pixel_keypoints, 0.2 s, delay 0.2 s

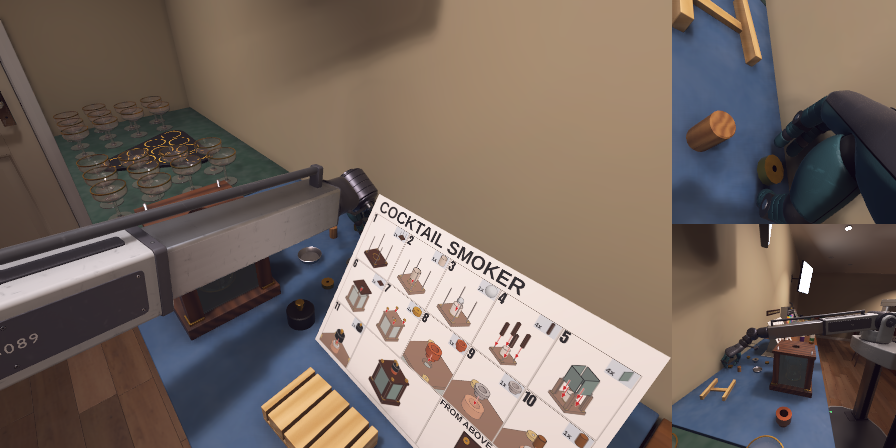R 61 -2 1023, 24 69 68, -14 -67 73, 44, tips 15 18 122, 23 77 123, 6 77 123, -9 31 78, -19 32 71. Base. Camera 1457, -2 -83 -56

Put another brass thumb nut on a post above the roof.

R512450504523512506520491501t500500500i500499500m500500500r500500499l500500500 B500500500
